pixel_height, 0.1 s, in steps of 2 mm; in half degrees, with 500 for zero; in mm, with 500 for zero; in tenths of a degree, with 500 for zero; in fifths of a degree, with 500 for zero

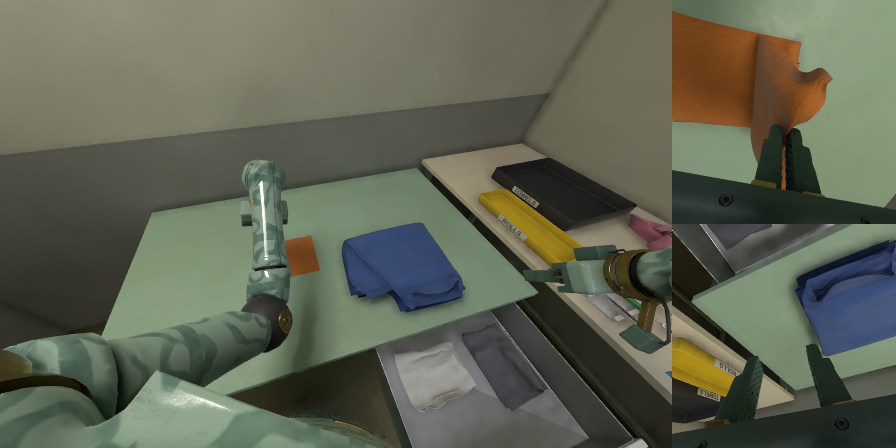R 410 387 234, -4 85 52, -100 0 -8, 44. L -203 486 422, -23 97 6, -94 -20 -26, 6. Base. Head 15 46. Camera 1415, 0 72 69, 100 0 0

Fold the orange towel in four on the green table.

R543274514 L249238464501500496499 B500500500
